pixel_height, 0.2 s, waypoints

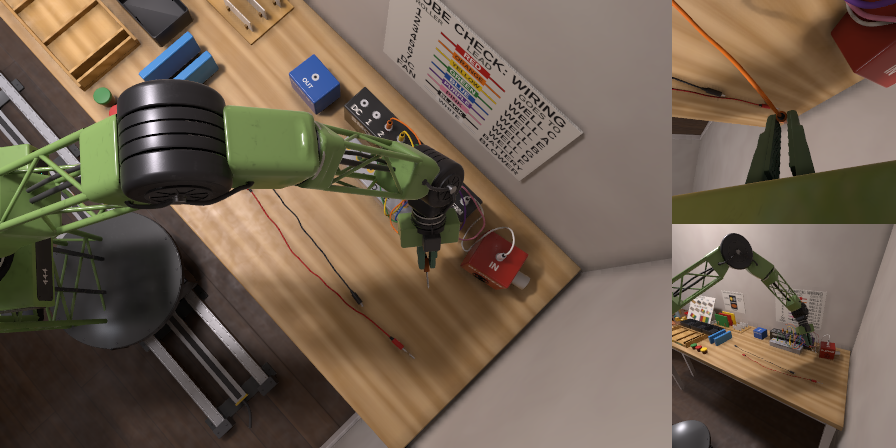R 159 1062 88, 7 80 -60, 99 -1 10, 11. Camera 1188, -3 99 17, 100 3 0

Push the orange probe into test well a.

R422237157523516501489
